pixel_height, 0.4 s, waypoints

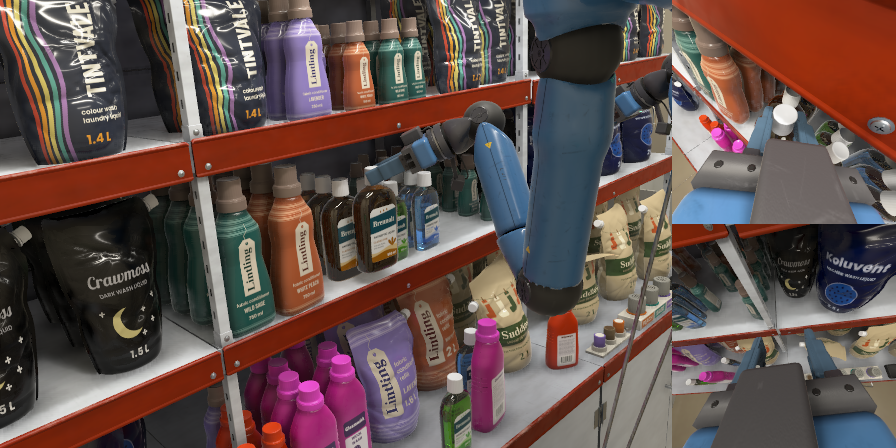R 581 240 1421, -56 60 57, 72 0 70, 57. L 56 246 1155, -89 40 21, 23 0 97, 32. Base. Camera 810, -2 28 96, 100 8 0

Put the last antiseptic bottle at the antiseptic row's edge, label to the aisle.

R593129569 L359185546500498500490 B500500500
